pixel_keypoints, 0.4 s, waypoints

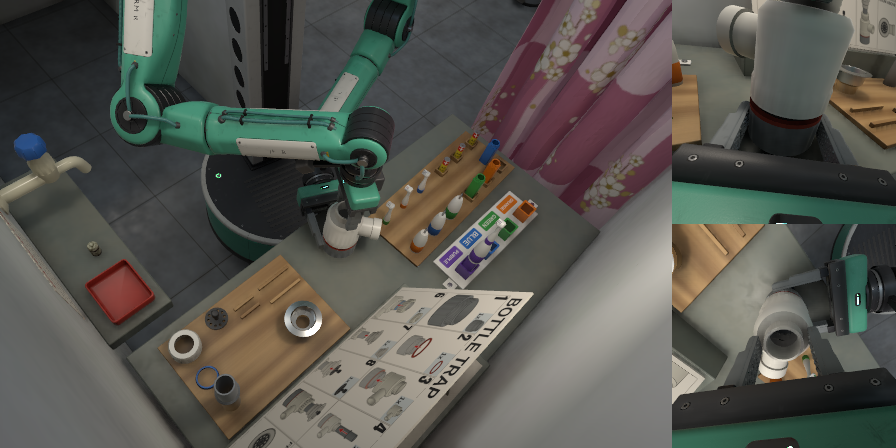R 21 -25 904, -13 50 86, -25 -85 46, 52. L 6 27 1001, 31 88 -36, -94 22 -26, 71. Base. Camera 1696, 11 -49 -86

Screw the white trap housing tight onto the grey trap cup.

R520422500526493512493465488 L485443499482525501520511499 B500500500
